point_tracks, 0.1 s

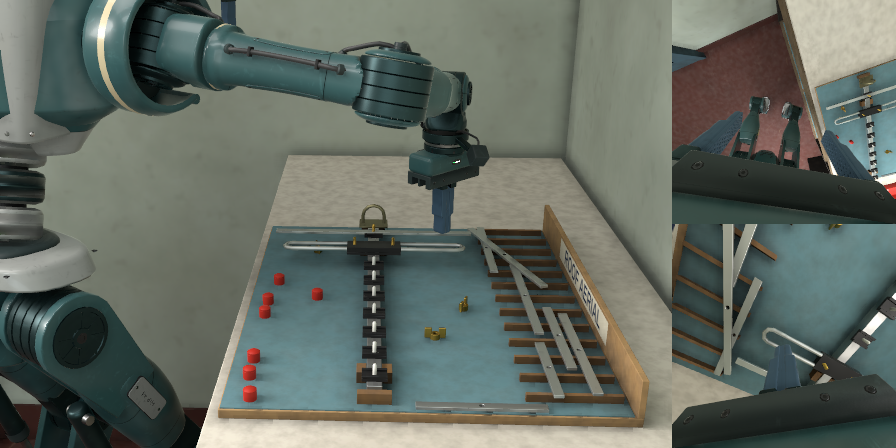R 165 1 1410, 0 94 35, -76 23 -61, 0. L -226 -315 1519, 0 94 34, 82 20 -54, 110. Base. Camera 564, 0 -94 -34
0: (443.9, 148.9, 1.368)
1: (445.5, 221.9, 1.416)
2: (436.7, 224.9, 1.404)
10: (196.7, -39.0, 1.478)
11: (229.5, 38.7, 1.484)
12: (172.3, 32.0, 1.554)
base: (0.000, 0.000, 0.000)

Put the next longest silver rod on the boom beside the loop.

0: (445.8, 149.4, 1.370)
1: (451.8, 220.9, 1.423)
2: (433.9, 226.7, 1.399)
10: (196.5, -39.1, 1.478)
11: (229.4, 38.6, 1.484)
12: (172.1, 31.9, 1.554)
